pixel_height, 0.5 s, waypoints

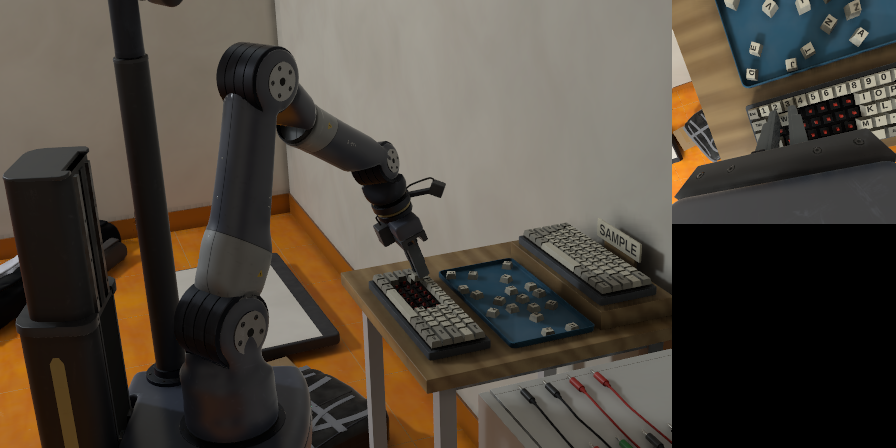R 107 762 1675, 32 94 10, 30 -1 -95, 15. Camera 816, -2 37 93, 100 6 0

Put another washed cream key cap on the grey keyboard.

R419271046500499500515
